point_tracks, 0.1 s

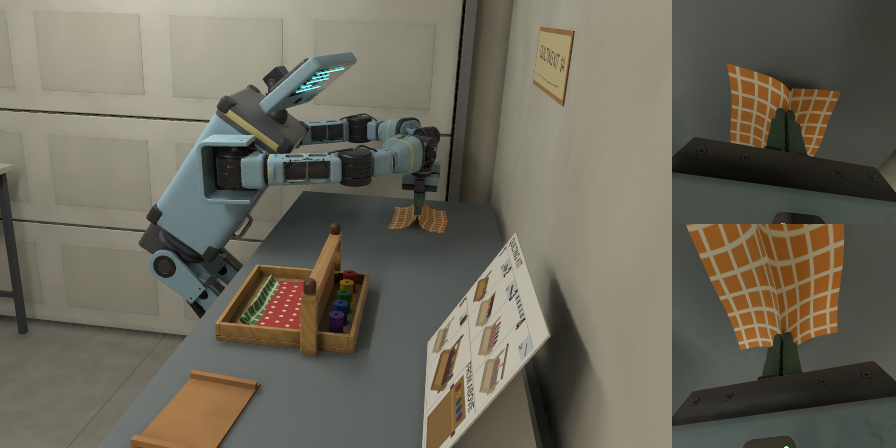R 265 -42 2039, -3 95 32, 98 8 -15, 2. L 299 -98 2204, -3 94 33, 98 9 -16, 2. Base. Camera 662, 3 -95 -32
0: (419.7, 173.8, 2.000)
1: (413.5, 209.6, 2.040)
2: (420.3, 210.2, 2.037)
10: (423.4, 161.5, 2.165)
11: (423.8, 195.3, 2.203)
12: (417.5, 194.8, 2.206)
base: (0.000, 0.000, 0.000)

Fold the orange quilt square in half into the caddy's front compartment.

0: (420.3, 165.2, 1.991)
1: (414.4, 201.4, 2.031)
2: (420.7, 201.9, 2.028)
10: (424.0, 153.5, 2.156)
11: (424.3, 187.6, 2.194)
12: (418.1, 187.1, 2.197)
